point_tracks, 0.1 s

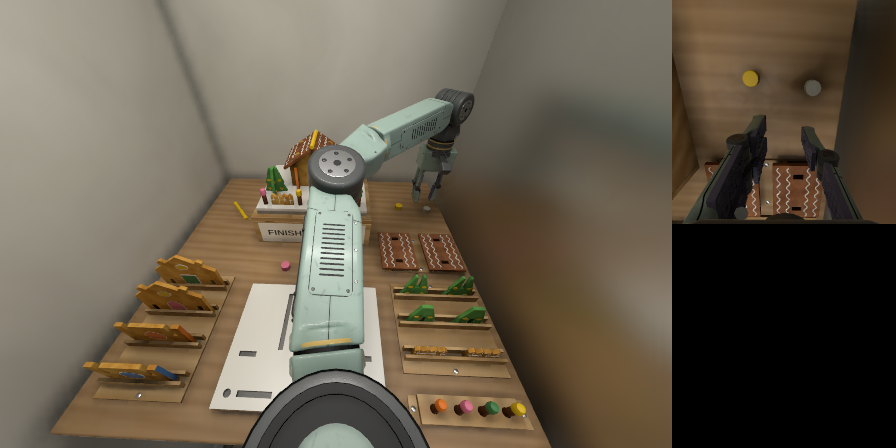R 269 -91 686, 0 74 67, 100 2 -2, 38. Base. Head 0 43. Camera 503, 0 -73 -68
0: (434.6, 156.5, 0.606)
1: (413.3, 193.2, 0.687)
2: (432.3, 193.6, 0.686)
base: (0.000, 0.000, 0.000)
head: (0.000, 0.751)

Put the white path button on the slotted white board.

0: (439.5, 162.1, 0.643)
1: (418.5, 195.8, 0.726)
2: (436.5, 196.3, 0.725)
